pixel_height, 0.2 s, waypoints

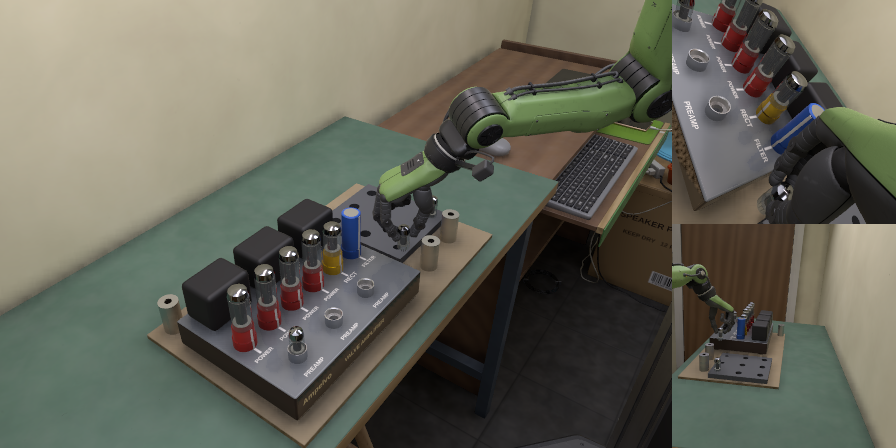R 101 545 746, 4 100 7, -100 4 4, 13, tips 15 30 124, 24 57 125, 7 59 125, -10 42 57. Base. Camera 653, -1 58 81, 100 1 0

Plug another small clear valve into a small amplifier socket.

R391241119495494501487t501510497i499494498m500495498r500501499
